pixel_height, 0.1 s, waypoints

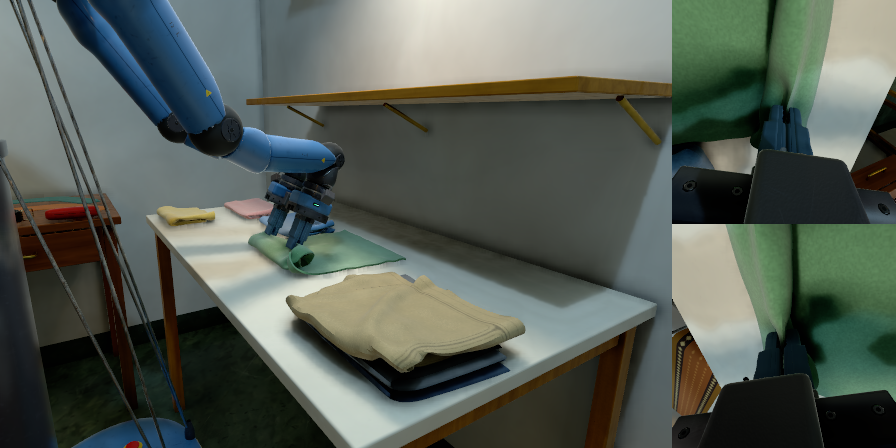R -99 304 991, -37 90 -23, 76 44 48, 7. L -171 304 1116, -40 90 -18, -82 -44 -37, 5. Base. Camera 350, 0 25 97, 100 0 0

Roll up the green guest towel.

R290242052503500495500 L266228052503500494502 B500500500
